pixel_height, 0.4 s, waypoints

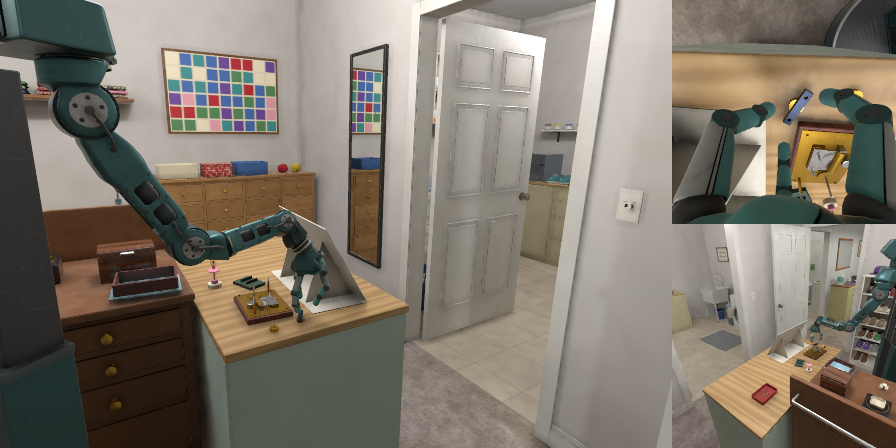R -77 480 1068, 0 100 0, -100 0 -4, 70, tips 0 -21 153, 47 27 153, -47 27 153. Base. Camera 545, 0 23 97, 100 -1 0

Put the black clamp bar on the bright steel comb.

R307313022500500500497t500502500i499500500m500499500 B500500500
